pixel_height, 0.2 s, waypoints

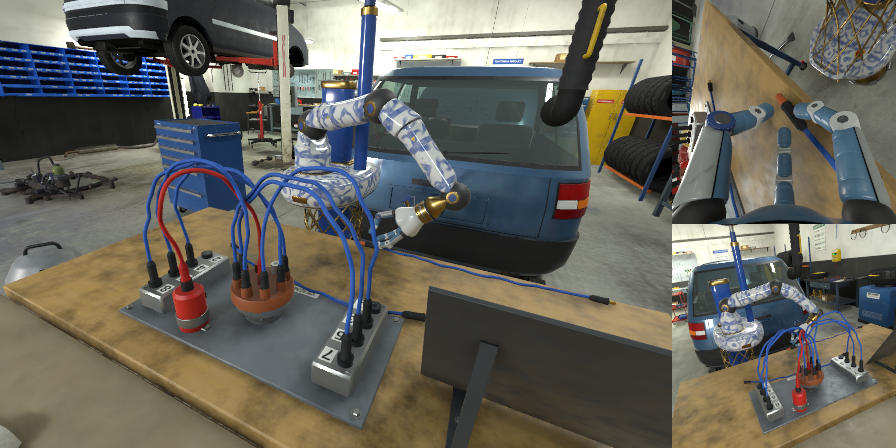R 136 392 823, -71 63 32, 57 78 -27, 27, tips 0 -22 146, 19 11 146, -18 11 146. Base. Camera 432, 1 39 92, 100 -3 0

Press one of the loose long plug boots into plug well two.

R375237035500502499499t500500500i500500500m501500500 B500500500
